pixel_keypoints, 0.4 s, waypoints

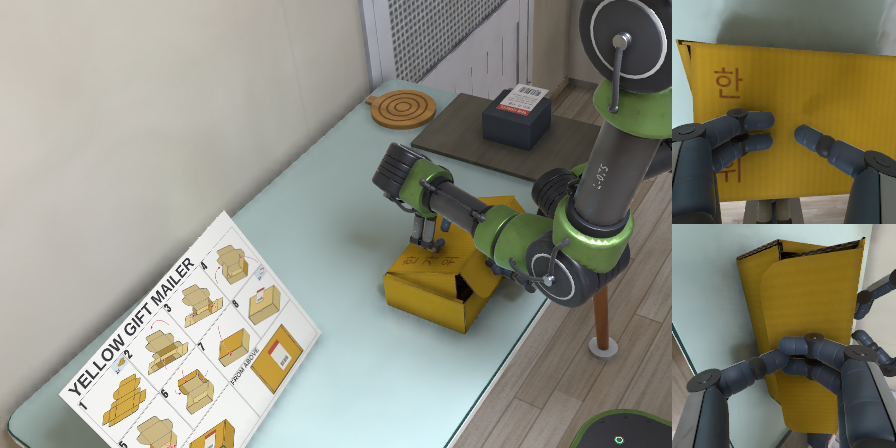R 289 82 1414, -48 31 82, -66 -74 -11, 0, tips 0 -5 128, 12 4 130, -12 4 130. L 193 25 1462, 22 70 68, 57 -66 49, 18, tips 0 18 129, 12 -17 130, -12 -17 130. Base. Camera 1114, -14 -75 -65

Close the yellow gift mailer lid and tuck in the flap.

R714538500670573500663561500t500500500i500499500m500499500 L588439501603499503592522500t500501500i500499500m500499500 B500500500
